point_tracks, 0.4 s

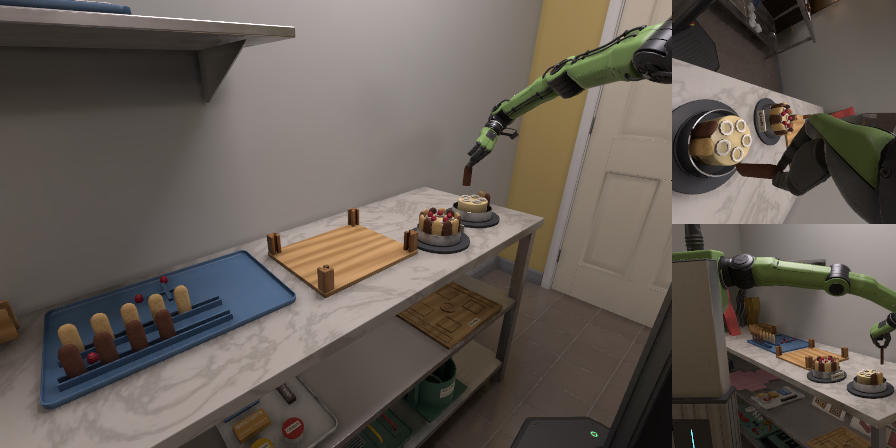R 498 -221 1273, -52 69 51, -32 39 -86, 0, tips 16 34 125, 16 55 126, 6 44 63, -10 43 55. Base. Camera 1323, -3 -92 -39
0: (493.4, 137.2, 1.213)
1: (469.0, 162.8, 1.282)
2: (469.0, 164.2, 1.265)
3: (0.016, 0.034, 0.125)
4: (0.016, 0.055, 0.126)
5: (0.006, 0.044, 0.063)
6: (-0.010, 0.043, 0.055)
base: (0.000, 0.000, 0.000)

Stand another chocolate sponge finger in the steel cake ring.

0: (497.0, 136.5, 1.219)
1: (472.6, 161.7, 1.292)
2: (472.4, 163.0, 1.276)
3: (0.018, 0.046, 0.121)
4: (0.018, 0.044, 0.122)
5: (0.006, 0.045, 0.063)
6: (-0.010, 0.042, 0.056)
